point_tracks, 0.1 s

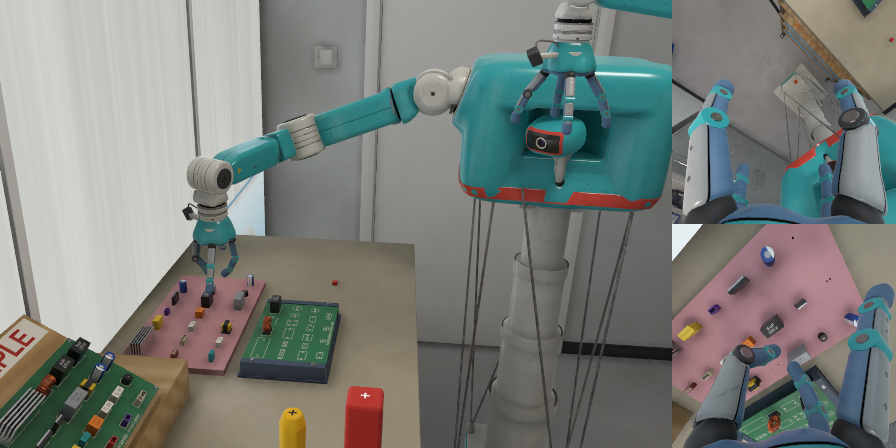R -250 100 1336, -2 91 41, 100 0 3, 15, tips 0 -14 123, 95 0 110, 0 14 123, -96 0 108. L 377 -176 1069, -2 93 36, -98 -8 17, 126, tips 0 73 123, 73 0 123, 0 -73 123, -73 0 123. Base. Camera 1512, 2 -93 -35
0: (212.3, 218.2, 1.287)
1: (207.5, 270.5, 1.335)
2: (224.3, 270.5, 1.336)
3: (0.000, -0.014, 0.123)
4: (0.095, 0.000, 0.110)
5: (0.000, 0.014, 0.123)
6: (-0.096, 0.000, 0.108)
10: (570.1, 44.1, 1.027)
11: (514.8, 115.8, 1.082)
12: (605.5, 120.4, 1.057)
13: (0.000, 0.073, 0.123)
14: (0.073, 0.000, 0.123)
15: (0.000, -0.073, 0.123)
16: (-0.073, 0.000, 0.123)
base: (0.000, 0.000, 0.000)

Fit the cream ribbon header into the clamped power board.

0: (207.4, 220.1, 1.291)
1: (203.5, 271.6, 1.342)
2: (219.7, 272.5, 1.339)
4: (0.097, 0.000, 0.109)
5: (0.000, 0.014, 0.124)
6: (-0.096, 0.000, 0.109)
10: (570.1, 44.2, 1.027)
11: (514.8, 115.8, 1.082)
12: (605.6, 120.4, 1.057)
